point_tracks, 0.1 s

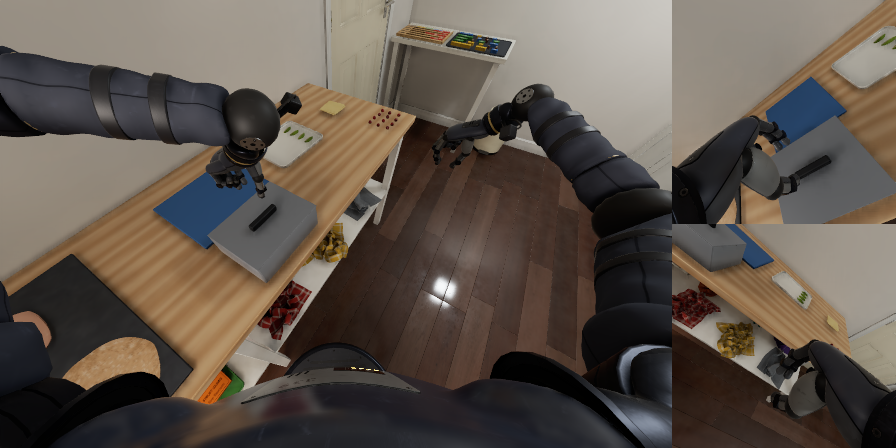R 332 -189 677, -1 58 81, -85 -44 30, 26, tips 15 26 124, 23 67 126, 7 68 125, -10 41 66, -22 39 59. L -190 -81 496, 1 57 82, 85 43 -31, 46, tips 15 -17 124, 24 -77 126, 6 -77 125, -10 -40 66, -21 -39 59. Base. Camera 571, 0 -57 -82
0: (464.1, 123.0, 0.579)
1: (452.6, 163.3, 0.670)
2: (437.3, 157.9, 0.684)
3: (0.015, 0.026, 0.124)
4: (0.023, 0.067, 0.126)
5: (0.007, 0.068, 0.125)
6: (-0.010, 0.041, 0.066)
7: (-0.022, 0.039, 0.059)
10: (227.3, 138.7, 0.397)
11: (260.2, 192.0, 0.486)
12: (238.6, 180.7, 0.506)
13: (0.015, -0.017, 0.124)
14: (0.024, -0.077, 0.126)
15: (0.006, -0.077, 0.125)
16: (-0.010, -0.040, 0.066)
17: (-0.021, -0.039, 0.059)
base: (0.000, 0.000, 0.000)

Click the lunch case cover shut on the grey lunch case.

done
